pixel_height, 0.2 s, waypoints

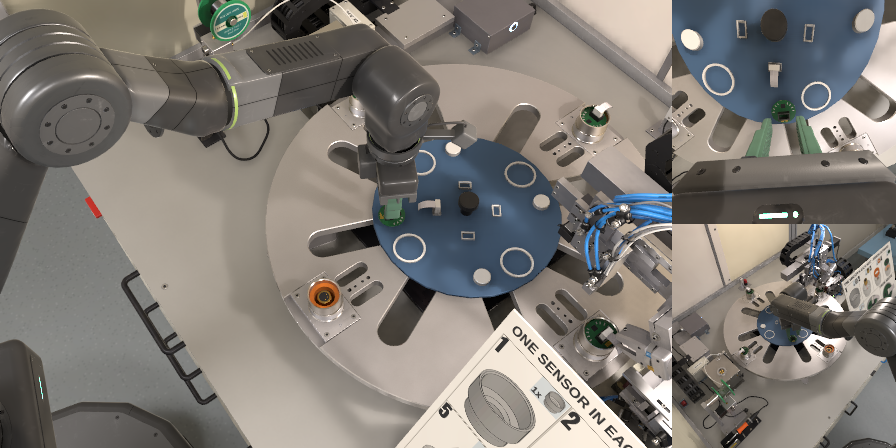R 54 818 524, 1 100 0, 9 0 -100, 32. Base. Camera 877, -2 86 51, 100 3 0

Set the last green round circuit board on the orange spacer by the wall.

R389200053500500500500 B500500500
